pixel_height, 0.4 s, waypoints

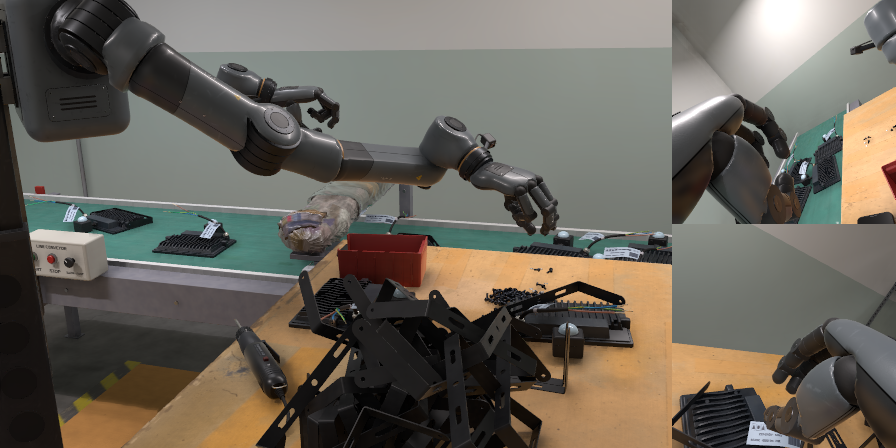R 330 416 1280, 40 91 -12, 53 -34 -78, 23, tips 17 27 123, 25 67 125, 6 66 124, -13 40 67. L -31 304 1636, 54 84 0, -84 54 1, 6, tips 17 -30 107, 25 -62 109, 6 -44 75, -13 -40 67. Camera 591, -1 30 95, 100 4 0

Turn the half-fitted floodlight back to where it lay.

R538225175500500500573t500454494i505548491m500542496r499529538 L326130287500500501501t500501500i500500500m500500500r500500499
